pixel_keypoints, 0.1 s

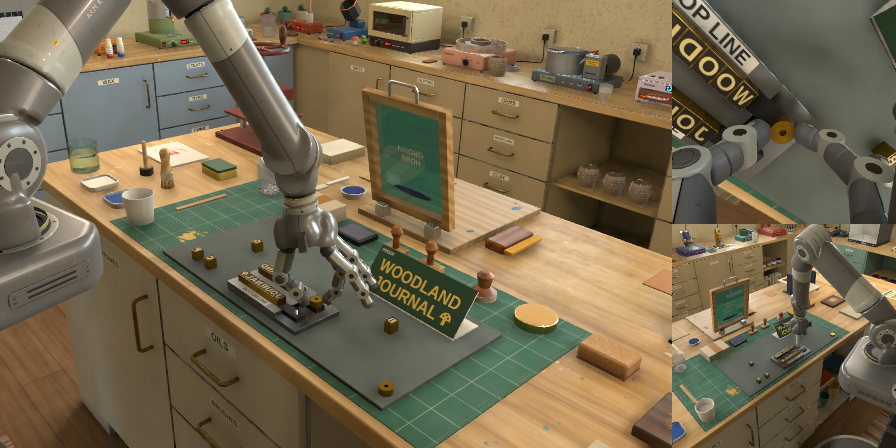R -37 130 1239, 13 90 41, 99 -10 -10, 20, tips 0 -24 176, 30 103 173, 0 19 178, -30 95 176. Base. Camera 693, 2 -91 -42

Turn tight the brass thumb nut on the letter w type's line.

R471518496468607495491598505t500498500i500502499m500503500r500501499 B500500500
